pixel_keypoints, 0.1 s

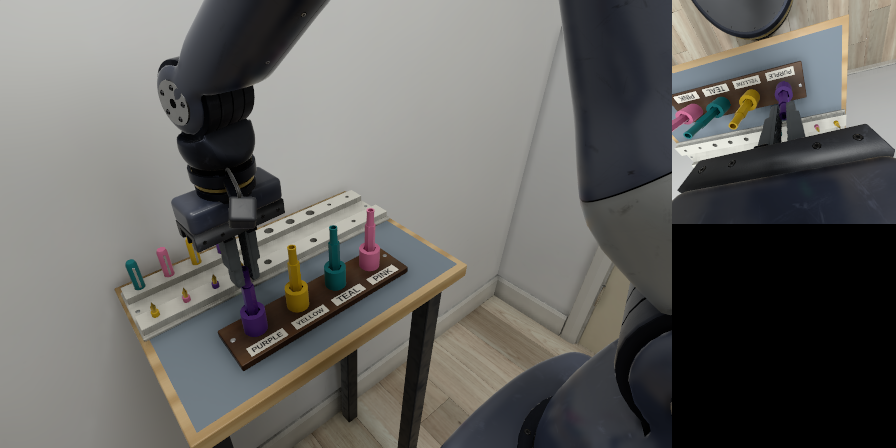R -114 60 513, 3 82 57, -75 39 -53, 10. Base. Camera 434, -3 -82 -57

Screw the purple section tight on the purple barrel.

R391444501415566491400572510 B500500500
